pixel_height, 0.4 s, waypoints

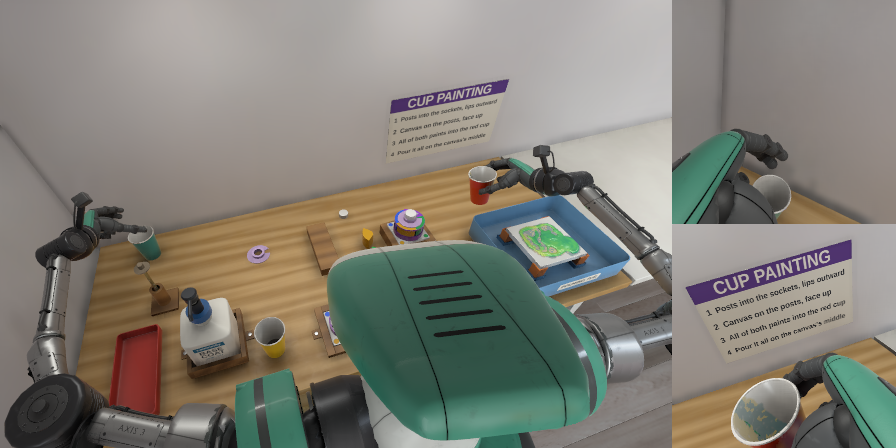R 384 636 758, -74 65 21, 25 -3 97, 53, tips 15 11 125, 24 80 126, 6 78 125, -10 43 55, -22 42 51. L -545 638 636, 43 65 63, 82 1 -57, 87, tips 15 5 124, 24 -98 126, 7 -98 125, -10 -41 66, -22 -39 60. Base. Camera 848, -2 72 69, 100 3 0

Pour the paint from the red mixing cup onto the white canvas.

R444175213501490503485t501508500i499496499m500496499r500500500l500500500 L128220209500501501501t500500500i500501500m500500500r500500499l500500500 B499499500
